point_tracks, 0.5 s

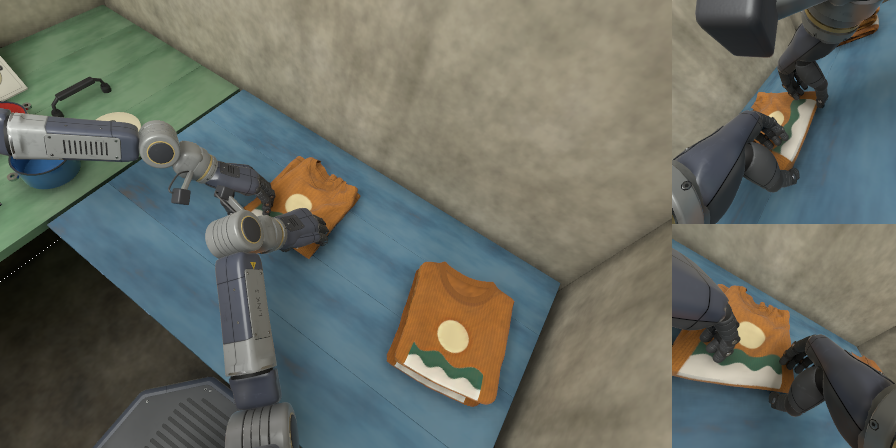R -81 32 816, -2 42 91, 79 -54 27, 46, tips 15 17 124, 21 77 125, 4 78 126, -13 78 122, -27 80 109. L -187 -26 839, 6 61 79, -98 19 -8, 46, tips 15 -16 124, 21 -77 125, 4 -78 125, -13 -78 122, -28 -80 109. Base. Camera 1531, 11 -53 -84
0: (293.0, 213.1, 0.707)
1: (284.5, 246.6, 0.807)
2: (309.8, 229.5, 0.825)
3: (0.015, 0.017, 0.124)
4: (0.021, 0.077, 0.125)
5: (0.004, 0.078, 0.126)
6: (-0.013, 0.078, 0.122)
7: (-0.027, 0.080, 0.109)
10: (235.6, 172.3, 0.744)
11: (234.9, 213.9, 0.836)
12: (264.8, 208.3, 0.842)
13: (0.015, -0.016, 0.124)
14: (0.021, -0.077, 0.125)
15: (0.004, -0.078, 0.125)
16: (-0.013, -0.078, 0.122)
17: (-0.028, -0.080, 0.109)
base: (0.000, 0.000, 0.000)

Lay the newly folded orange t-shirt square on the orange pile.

0: (293.2, 218.6, 0.724)
1: (284.8, 250.7, 0.824)
2: (309.5, 233.9, 0.842)
3: (0.015, 0.016, 0.124)
10: (236.8, 178.6, 0.759)
11: (235.9, 218.8, 0.852)
12: (265.3, 213.2, 0.857)
14: (0.021, -0.078, 0.125)
